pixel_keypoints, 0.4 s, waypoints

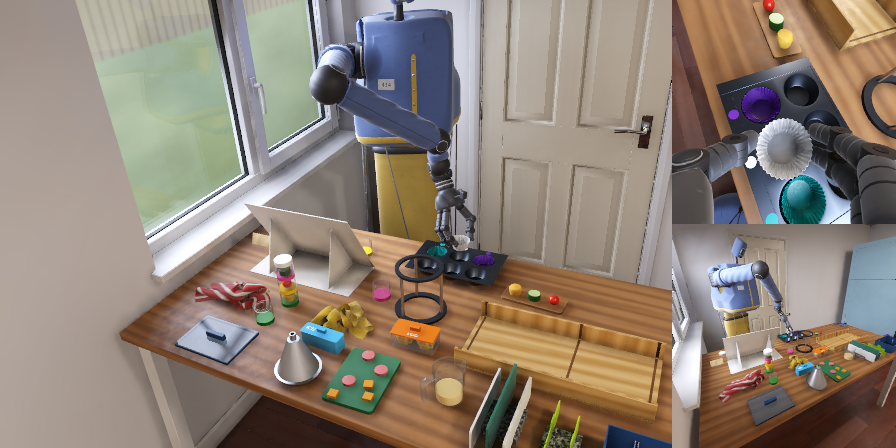R 429 49 1984, 29 96 -1, -85 25 -46, 58, tips 0 -41 177, 15 39 178, -15 41 178. Base. Camera 1132, -10 -87 -47

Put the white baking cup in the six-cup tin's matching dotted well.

R613481507630526505615534508t500501500i500499500m500497500 B500500500
